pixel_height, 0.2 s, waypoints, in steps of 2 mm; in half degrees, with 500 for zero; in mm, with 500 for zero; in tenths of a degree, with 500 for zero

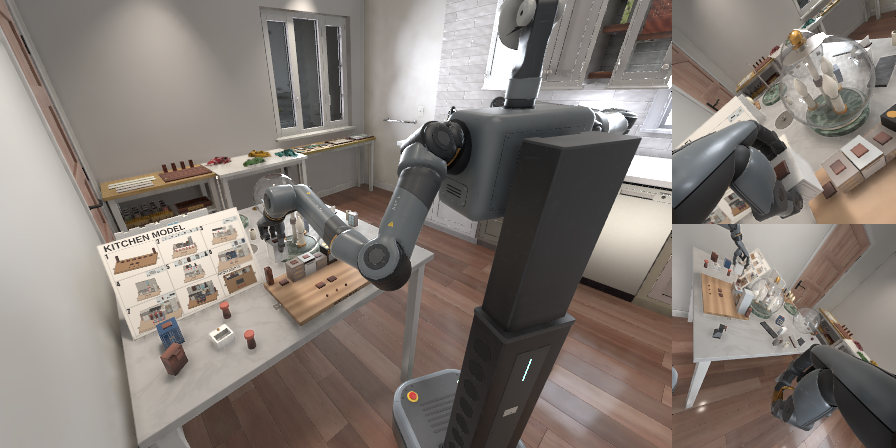R 548 319 1216, 0 100 1, -98 0 18, 1, tips 17 34 124, 25 59 125, 6 45 64, -14 43 56. L -222 471 801, -1 100 -1, 62 0 -78, 44, tips 17 -14 124, 26 -75 125, 6 -75 124, -13 -42 57. Base. Camera 1524, -2 45 89, 100 5 0

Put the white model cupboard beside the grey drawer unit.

R465156603500500500499t501507498i499494498m500500500r500500500 L277256502500500500485t502478496i499510498m500510497r500501501 B500500500
